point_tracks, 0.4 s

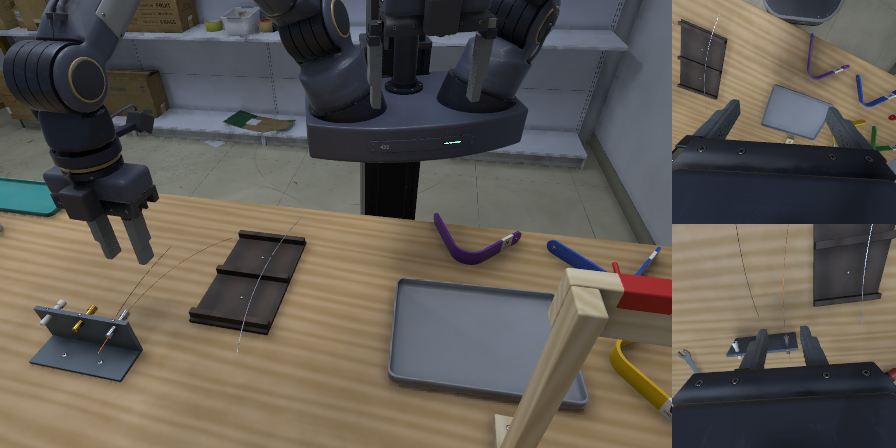R -273 35 554, 3 81 58, 97 12 -22, 40. L 109 -160 515, 4 78 62, 100 -8 4, 110. Base. Camera 483, -4 -78 -62
0: (93.9, 168.1, 0.484)
1: (107.3, 246.4, 0.561)
2: (146.5, 252.7, 0.547)
10: (434.5, -20.1, 0.441)
11: (476.5, 88.4, 0.517)
12: (371.1, 95.8, 0.513)
base: (0.000, 0.000, 0.000)

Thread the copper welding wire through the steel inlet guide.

0: (100.7, 128.3, 0.489)
1: (113.4, 211.2, 0.565)
2: (152.4, 216.6, 0.552)
10: (434.5, -20.2, 0.441)
11: (476.5, 88.4, 0.518)
12: (371.1, 95.7, 0.513)
